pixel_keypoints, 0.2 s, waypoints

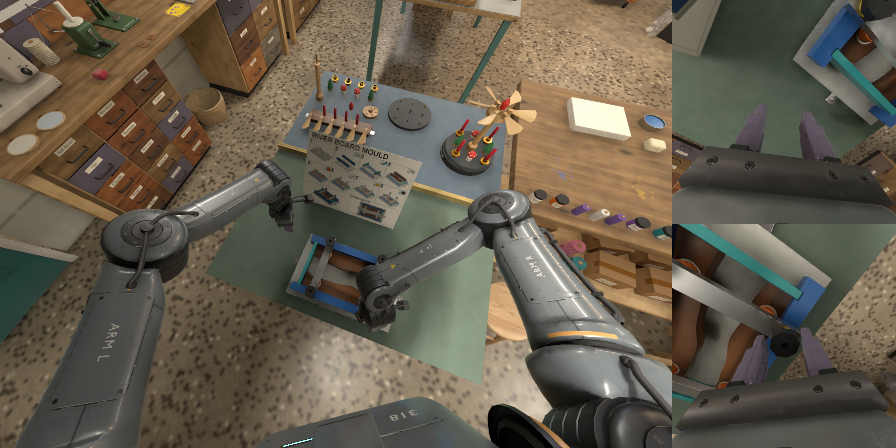R 101 289 730, 0 39 92, 36 86 -37, 46. L -169 -6 822, 1 39 92, 10 91 -39, 46. Base. Head -12 67. Camera 1706, 0 -39 -92

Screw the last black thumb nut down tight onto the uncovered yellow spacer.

R535629500523620496538642504 L446474500454509500453484500 B500500500
